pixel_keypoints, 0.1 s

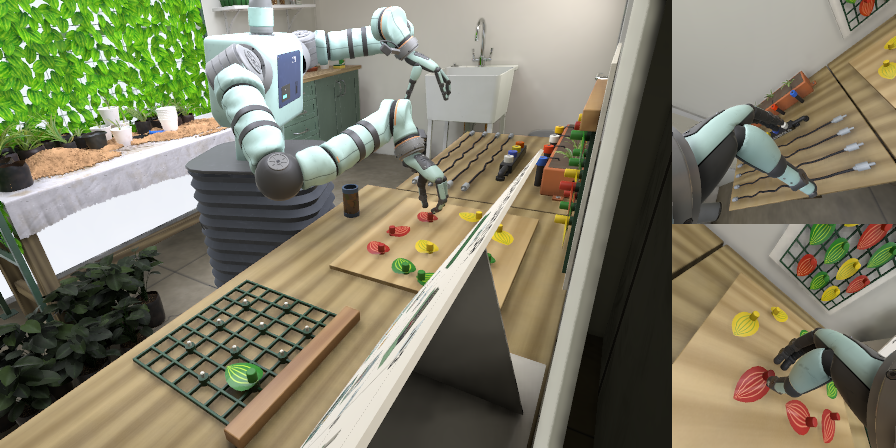R 204 -40 866, 7 89 44, 56 33 -76, 18, tips 13 24 104, 20 54 105, 6 55 105. L 235 -331 1046, 7 89 45, -97 -4 24, 81, tips 13 10 103, 18 -89 104, 3 -90 105. Camera 412, -7 -89 -45

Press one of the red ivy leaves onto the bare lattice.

R595400507588476503598483510t500504500i500494500m500496500 L590235500569310500608308500
